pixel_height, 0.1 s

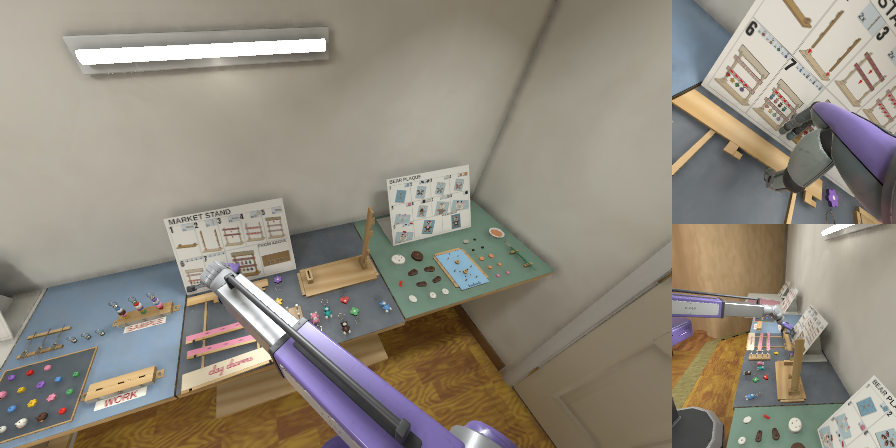R -394 821 564, 0 100 0, -30 0 95, 56, tips 15 12 122, 24 83 123, 6 83 123, -9 31 78, -18 32 70. Base. Camera 877, 0 67 74, 100 0 0

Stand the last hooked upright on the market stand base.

R228285051t500500500i500500500m500500500r500500499l500501500 B500500500
